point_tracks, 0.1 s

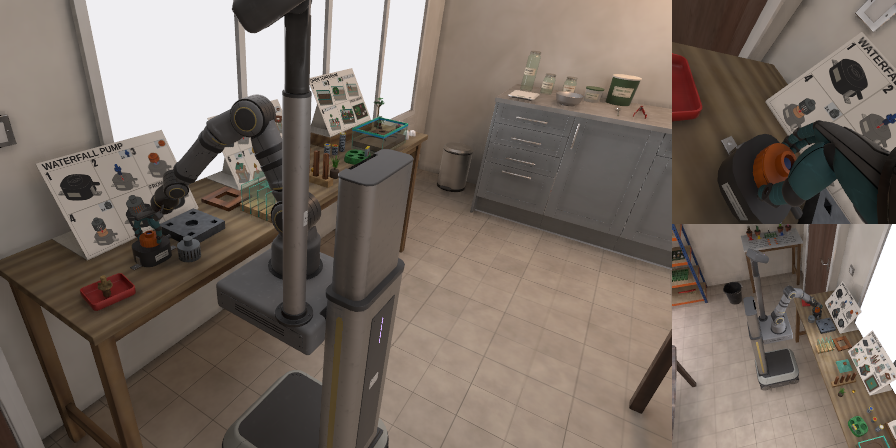R -547 41 1286, -6 87 48, -95 -20 24, 50, tips 13 9 104, 18 71 105, 4 71 105. Base. Camera 770, 6 -87 -49
0: (142.6, 200.3, 1.228)
1: (159.0, 239.5, 1.278)
2: (138.9, 234.6, 1.295)
3: (0.013, 0.009, 0.104)
4: (0.018, 0.071, 0.105)
5: (0.004, 0.071, 0.105)
base: (0.000, 0.000, 0.000)

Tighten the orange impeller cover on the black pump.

0: (142.1, 200.2, 1.228)
1: (154.5, 239.8, 1.274)
2: (142.7, 233.7, 1.299)
3: (0.015, 0.042, 0.096)
4: (0.017, 0.048, 0.101)
5: (0.004, 0.059, 0.103)
